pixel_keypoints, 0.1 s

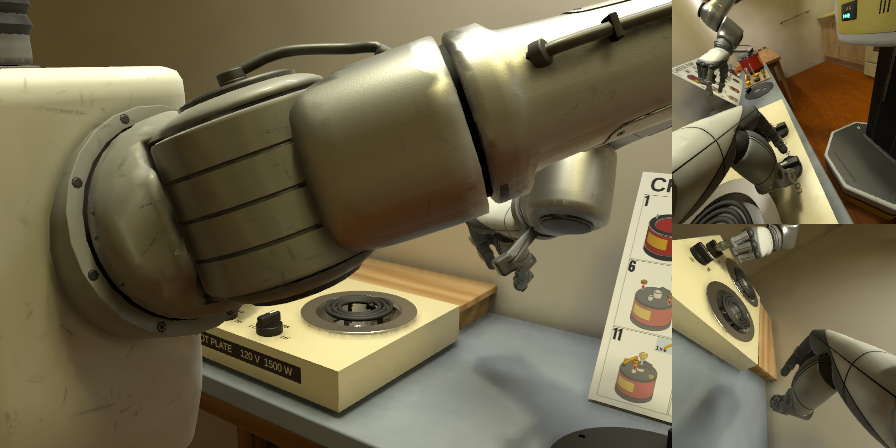R 214 59 857, 29 67 68, -51 -50 70, 19, tips 15 26 134, 17 76 135, 6 47 80, -11 44 71. L -157 98 952, -10 99 0, -79 -8 61, 14, tips 15 -29 134, 16 -73 135, 7 -47 76, -11 -43 70. Base. Camera 412, -2 -97 -23

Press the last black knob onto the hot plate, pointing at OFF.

R655471500681586494652552506t498489500i499511500m500500500r500500499 L396455495380579494395583497t500499500i500501500m500500502r500500501 B500500500
